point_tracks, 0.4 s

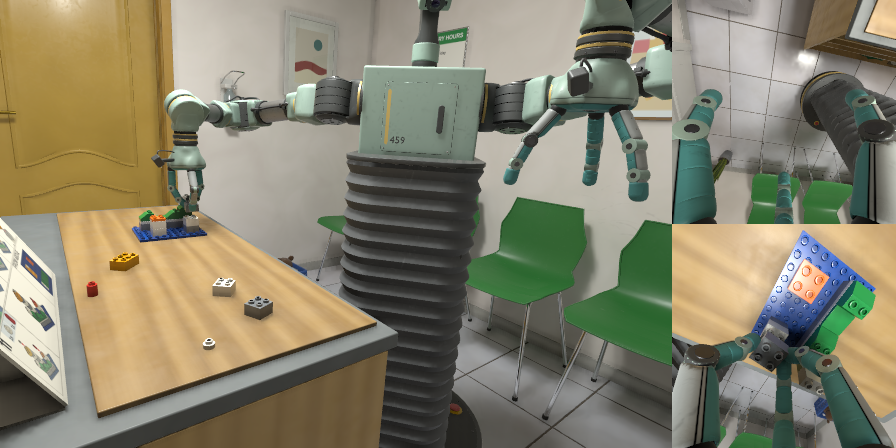R -388 -55 1033, -5 97 24, -58 -22 79, 20, tips 0 -38 147, 4 6 146, -8 4 144. L 322 -59 527, -5 97 24, -97 -10 21, 142, tips 0 82 147, 71 -41 147, -71 -41 147. Base. Camera 298, 6 -97 -23
0: (185.2, 155.9, 1.004)
1: (189.4, 203.5, 1.017)
2: (185.1, 200.8, 1.048)
3: (0.000, -0.038, 0.147)
4: (0.004, 0.006, 0.146)
5: (-0.008, 0.004, 0.144)
10: (594.6, 84.8, 0.498)
11: (511.2, 174.4, 0.544)
12: (644.4, 184.3, 0.510)
13: (0.000, 0.082, 0.147)
14: (0.071, -0.041, 0.147)
15: (-0.071, -0.041, 0.147)
base: (0.000, 0.000, 0.000)

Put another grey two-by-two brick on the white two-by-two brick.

0: (185.2, 158.9, 1.006)
1: (188.5, 205.9, 1.025)
2: (185.8, 204.1, 1.045)
3: (0.000, -0.026, 0.144)
4: (-0.006, -0.003, 0.138)
5: (0.001, -0.001, 0.139)
10: (594.5, 84.6, 0.499)
11: (511.1, 174.1, 0.544)
12: (644.2, 184.1, 0.510)
